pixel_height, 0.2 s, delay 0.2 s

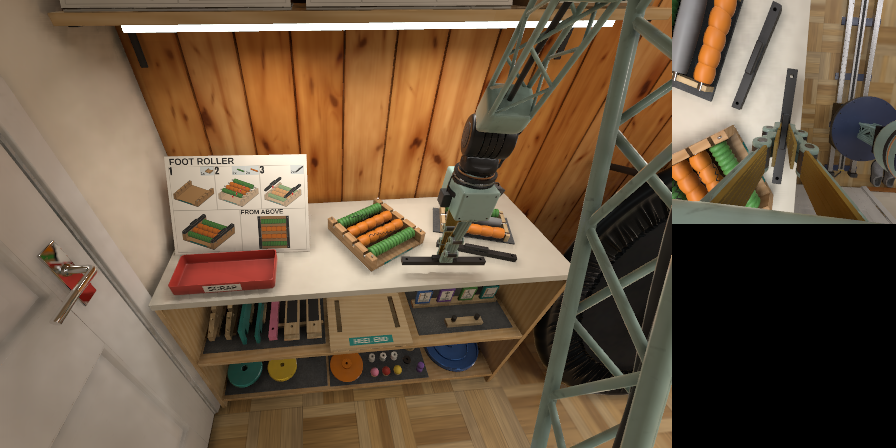R 306 582 566, -1 100 1, 1 1 -100, 13. Base. Head -5 40. Camera 665, 0 64 77, 100 0 0

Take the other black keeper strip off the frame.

R441258045499494499487 B500500500 E499500
